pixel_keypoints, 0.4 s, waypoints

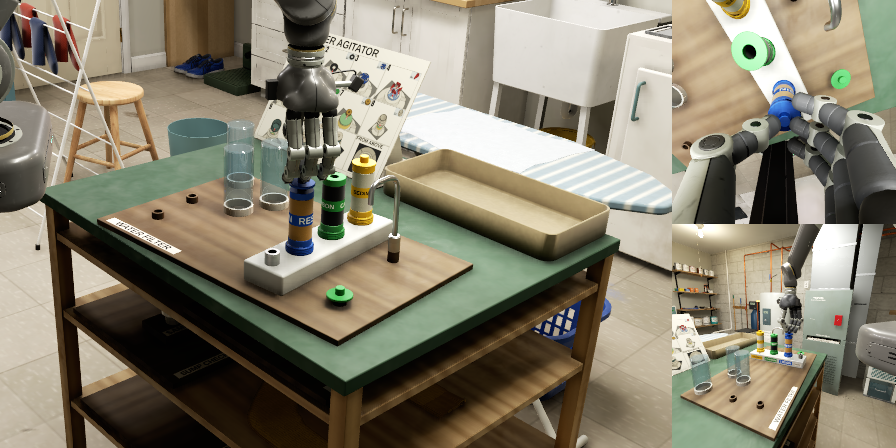R -56 -97 1527, -4 91 41, 35 40 -85, 10, tips 0 -16 174, 30 17 177, 0 17 177, -30 16 177. Base. Camera 754, 5 -91 -41

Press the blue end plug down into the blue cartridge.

R468314502462412503469423500t500497502i500500501m500500501r500501501 B500500500
